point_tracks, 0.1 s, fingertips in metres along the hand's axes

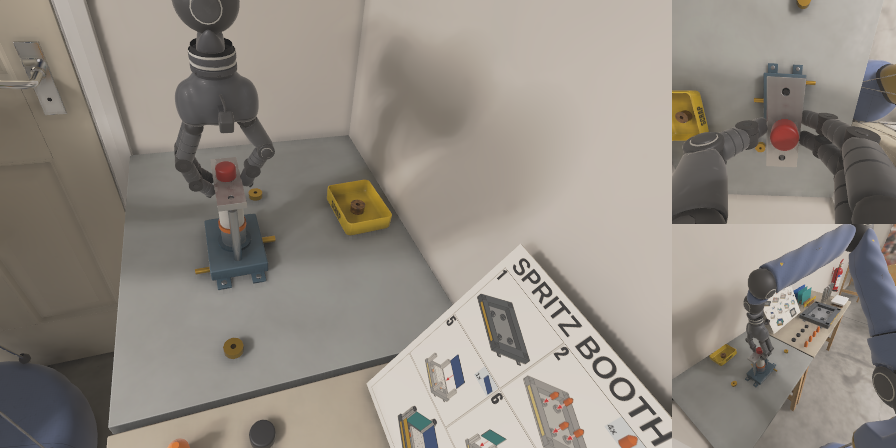R -177 -75 661, -9 73 68, -95 14 -27, 38, tips 0 -31 176, 15 29 178, -15 29 178. Base. Camera 578, 8 -73 -68
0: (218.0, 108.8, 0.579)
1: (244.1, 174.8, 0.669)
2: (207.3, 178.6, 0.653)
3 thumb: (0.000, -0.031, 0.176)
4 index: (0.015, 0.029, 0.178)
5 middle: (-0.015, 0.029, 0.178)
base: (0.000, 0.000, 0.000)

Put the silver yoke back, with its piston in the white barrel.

0: (218.2, 111.7, 0.582)
1: (239.7, 177.5, 0.670)
2: (212.3, 180.4, 0.658)
3 thumb: (0.000, -0.011, 0.169)
4 index: (0.015, 0.012, 0.173)
5 middle: (-0.015, 0.013, 0.173)
